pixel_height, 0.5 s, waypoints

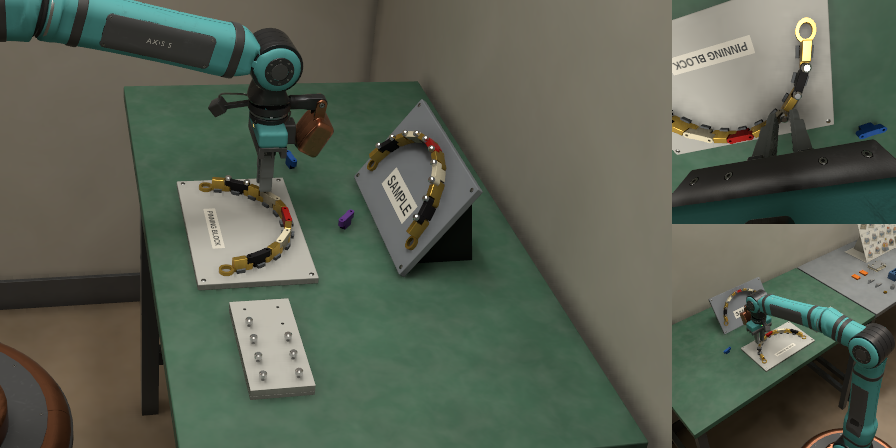R -35 974 1650, 0 100 0, -22 0 98, 18. Camera 1027, 5 54 84, 100 -9 0

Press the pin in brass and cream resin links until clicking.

R263174063500500500500
